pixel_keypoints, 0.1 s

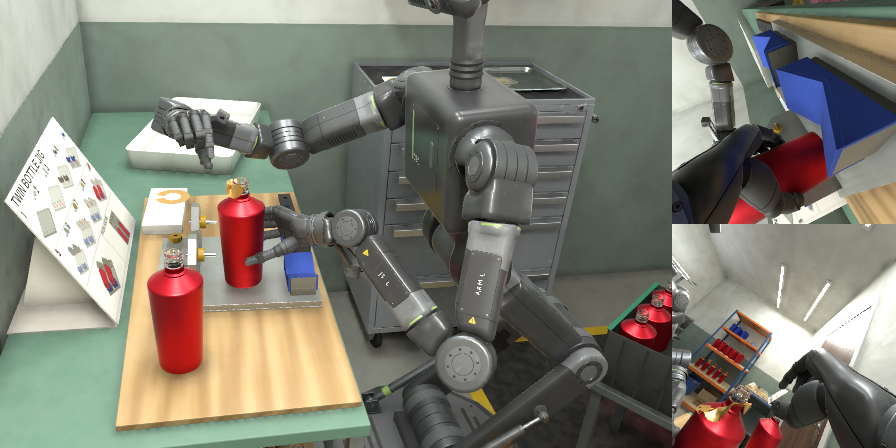R -233 -121 1236, 35 82 -46, 25 -55 -79, 8, tips 15 31 125, 16 63 126, 6 44 75, -10 40 66, -21 39 60. L -169 50 1298, -92 39 -10, 28 43 -86, 71, tips 16 -9 125, 21 -94 126, 4 -95 125, -12 -95 122, -28 -102 104. Base. Camera 762, 5 -89 -46

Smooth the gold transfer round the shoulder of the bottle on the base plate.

R356328500372408502374392498t500500500i500501500m500500500r500500499l500500500 L470505490413550504411522496t500445480i499531498m500522497r500509501l500500500 B500500500
